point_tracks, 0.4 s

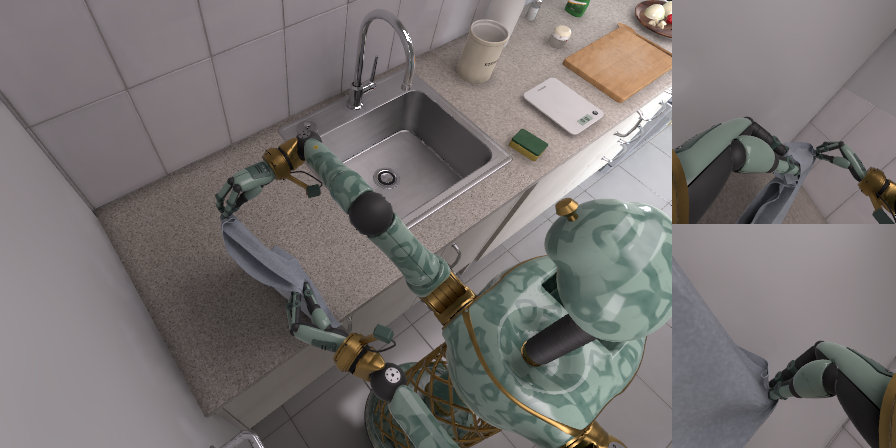R -207 -24 795, -61 70 38, -55 -3 -83, 0, tips 13 34 106, 19 42 106, 3 40 106. L -57 111 709, -26 -82 52, 97 -20 17, 0, tips 14 -34 106, 17 -46 107, 4 -42 107. Camera 1867, 5 -52 -85
0: (260.1, 162.6, 0.749)
1: (229.9, 210.4, 0.804)
2: (221.8, 209.9, 0.787)
3: (0.013, 0.034, 0.106)
4: (0.019, 0.042, 0.106)
5: (0.003, 0.040, 0.106)
10: (317.7, 358.7, 0.647)
11: (306.9, 287.5, 0.711)
12: (295.3, 290.1, 0.707)
13: (0.014, -0.034, 0.106)
14: (0.017, -0.046, 0.107)
15: (0.004, -0.042, 0.107)

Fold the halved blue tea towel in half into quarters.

0: (247.2, 175.7, 0.760)
1: (222.5, 222.4, 0.820)
2: (214.0, 222.9, 0.803)
3: (0.014, 0.052, 0.100)
4: (0.017, 0.032, 0.102)
5: (0.004, 0.036, 0.103)
10: (307.9, 373.3, 0.665)
11: (295.5, 303.1, 0.728)
12: (284.2, 306.2, 0.725)
13: (0.014, -0.052, 0.100)
14: (0.017, -0.035, 0.103)
15: (0.004, -0.035, 0.104)
